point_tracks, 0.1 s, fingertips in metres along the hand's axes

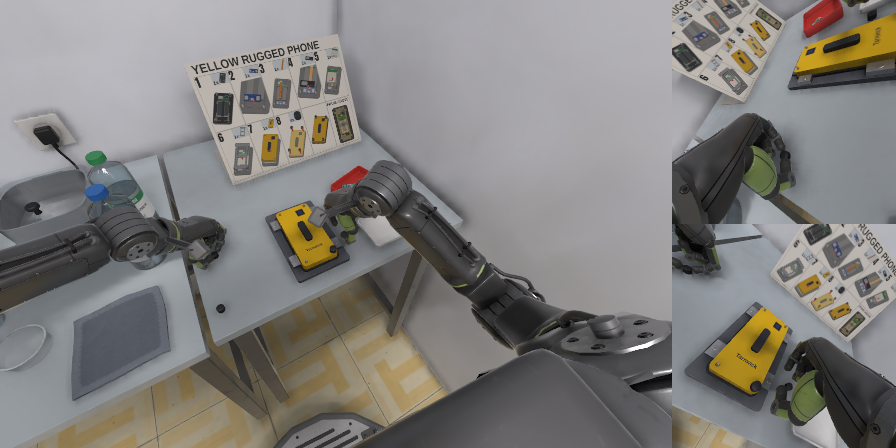R 9 17 633, 2 67 74, -48 -64 59, 13, tips 17 27 106, 17 67 108, 6 43 74, -10 41 66, -21 40 59. L -268 71 649, 1 66 75, -28 73 -63, 5, tips 17 -32 106, 18 -60 108, 7 -43 74, -10 -40 66, -21 -39 60. Base. Head -23 49. Camera 537, 0 -66 -76
0: (339.1, 188.8, 0.544)
1: (343.2, 236.0, 0.623)
2: (335.6, 225.9, 0.643)
3 thumb: (0.017, 0.027, 0.106)
4 index: (0.017, 0.067, 0.108)
5 middle: (0.006, 0.043, 0.074)
6 ring: (-0.010, 0.041, 0.066)
7 little: (-0.021, 0.040, 0.059)
10: (193.9, 218.7, 0.559)
11: (210.9, 259.4, 0.641)
12: (217.0, 250.4, 0.657)
13 thumb: (0.017, -0.032, 0.106)
14 index: (0.018, -0.060, 0.108)
15 middle: (0.007, -0.043, 0.074)
16 ring: (-0.010, -0.040, 0.066)
17 little: (-0.021, -0.039, 0.060)
base: (0.000, 0.000, 0.000)
head: (-0.403, 0.854)

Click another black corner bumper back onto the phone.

0: (347.6, 182.7, 0.570)
1: (350.0, 228.3, 0.651)
2: (342.7, 218.6, 0.670)
3 thumb: (0.017, 0.027, 0.107)
4 index: (0.018, 0.067, 0.108)
7 little: (-0.022, 0.040, 0.059)
10: (193.8, 218.6, 0.558)
11: (211.2, 258.6, 0.642)
12: (216.4, 250.9, 0.656)
13 thumb: (0.018, -0.034, 0.106)
14 index: (0.019, -0.055, 0.108)
15 middle: (0.007, -0.043, 0.073)
17 little: (-0.021, -0.039, 0.059)
